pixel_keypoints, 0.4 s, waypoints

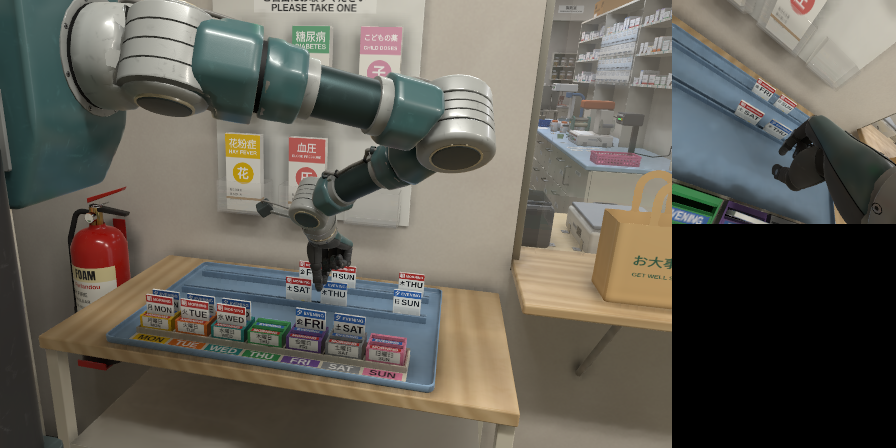R -28 116 1055, -4 95 32, 31 -30 90, 7, tips 15 31 125, 16 62 126, 6 44 72, -10 41 63, -22 40 58. Base. Camera 527, 3 -96 -28

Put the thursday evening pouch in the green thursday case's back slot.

R498490584494572576498564580t500500500i500500500m500500501r500500503l501500501 B500500500
